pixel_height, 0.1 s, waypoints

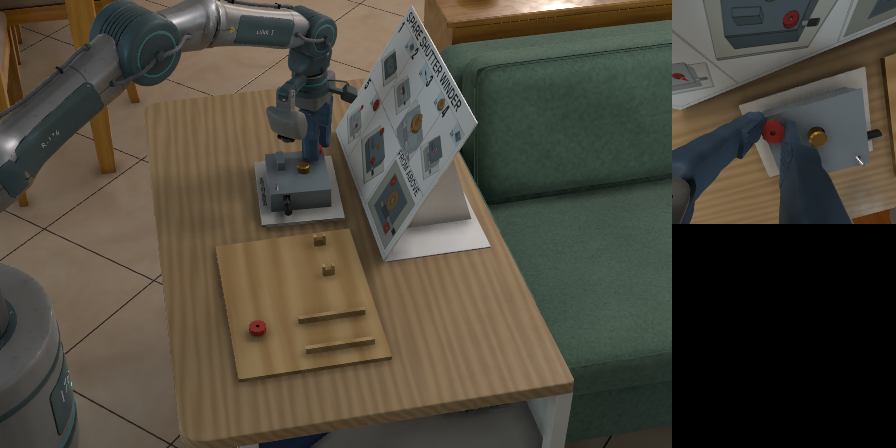R -63 1173 1730, 0 100 -1, -44 -1 -90, 25. Base. Camera 1239, -1 61 79, 100 2 0

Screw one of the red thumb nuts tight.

R308148066500582499475 B500501500
